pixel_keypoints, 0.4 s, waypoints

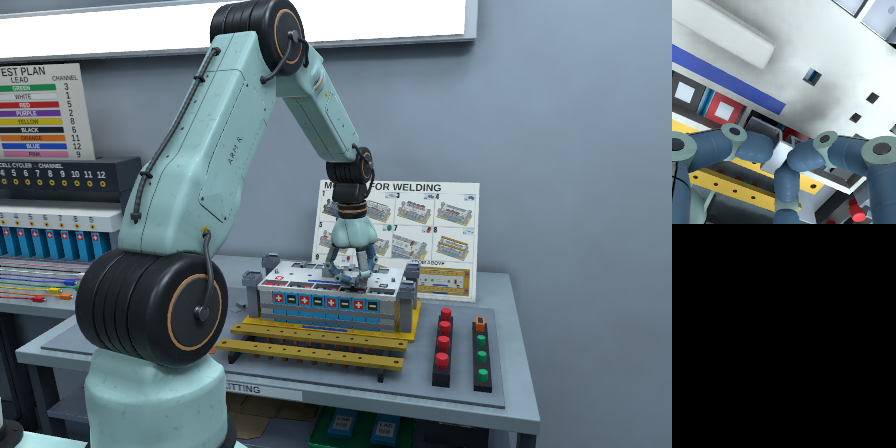R 43 127 1021, 7 97 25, 97 0 -25, 9, tips 0 -17 132, 7 7 130, -8 7 130. Base. Camera 526, -3 -96 -28

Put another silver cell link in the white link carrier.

R515510503515592501523593503t500507496i499494497m502494497
